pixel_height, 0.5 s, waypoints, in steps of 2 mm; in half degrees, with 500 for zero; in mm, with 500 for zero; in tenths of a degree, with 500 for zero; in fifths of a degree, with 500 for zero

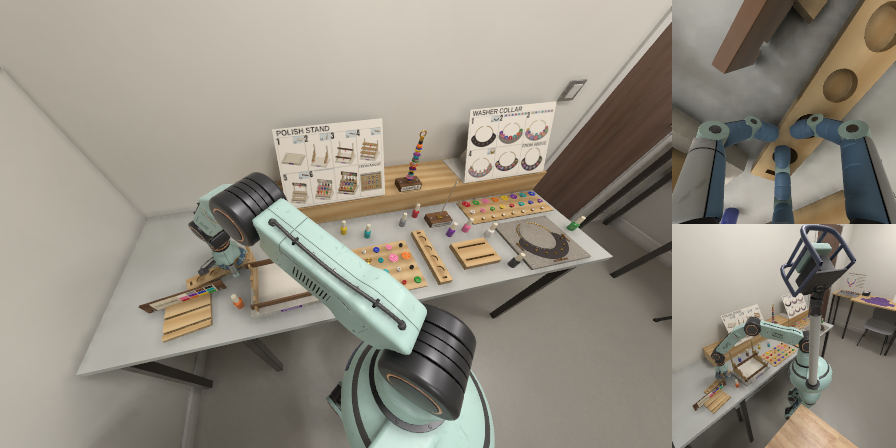R -380 749 435, -2 100 2, -52 -3 85, 17, tips 0 -15 131, 15 7 133, -16 7 133. Base. Head -43 49. Camera 1557, 0 75 66, 100 0 0

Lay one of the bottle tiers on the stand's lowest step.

R220262448500505500485t500515490i474488476m526489477 B500500500 E501500
